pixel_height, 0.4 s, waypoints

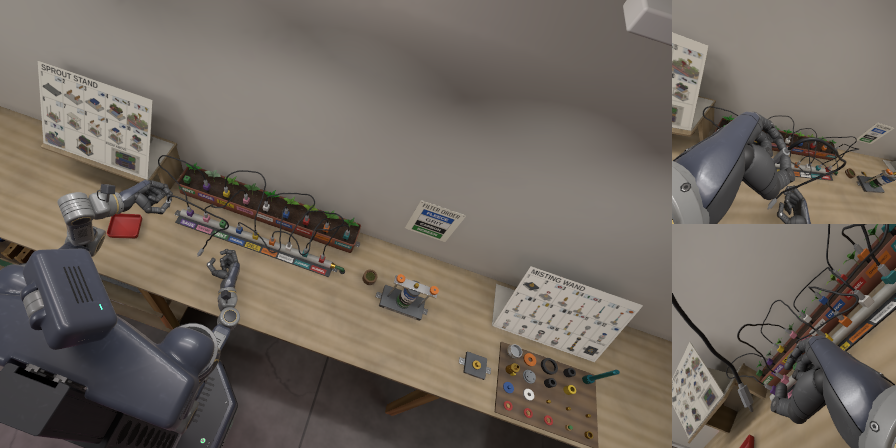R -232 1318 633, -73 -2 68, 68 1 73, 12, tips 17 28 106, 17 66 108, 6 44 74, -10 40 66, -21 39 60. L -330 1030 649, 84 53 -5, -5 -3 -100, 2, tips 18 -34 106, 19 -56 109, 6 -45 63, -10 -43 56, -22 -41 51. Base. Camera 1471, 13 85 51, 99 -15 0

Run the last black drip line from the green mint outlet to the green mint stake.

R212254159489489500506t499496500i499504500m500500500r500500499l500500500 L170202441500500500498t502483490i504518487m500501502r499500499l500500500 B500499500
